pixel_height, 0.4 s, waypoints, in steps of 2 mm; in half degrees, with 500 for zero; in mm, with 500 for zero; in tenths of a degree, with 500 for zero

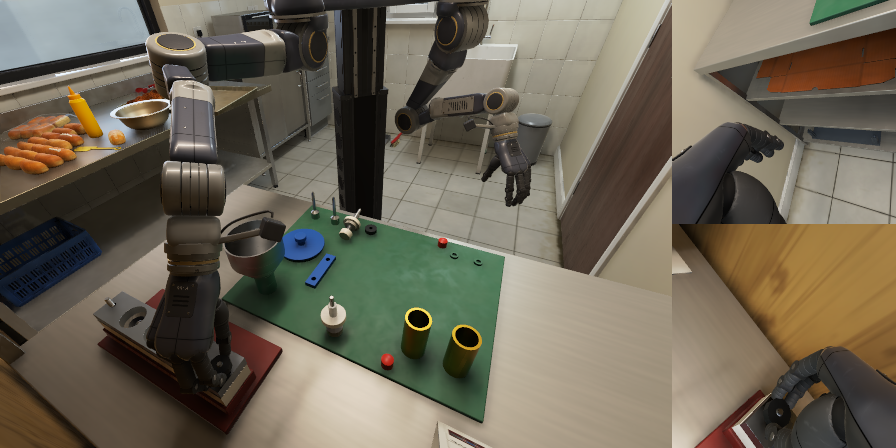R -183 399 206, 0 100 0, -11 0 -99, 21, tips 15 29 124, 24 66 125, 6 65 125, -9 40 59, -21 40 54. L 433 488 734, -2 100 9, -26 -9 96, 96, tips 15 12 123, 21 -106 124, 4 -106 125, -13 -107 122, -28 -104 102. Base. Camera 1321, -3 63 78, 100 6 0

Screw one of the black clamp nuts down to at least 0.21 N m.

R218361461500585500485t503515496i498490497m500491496r500501498l500501498 L496189416 B500500500
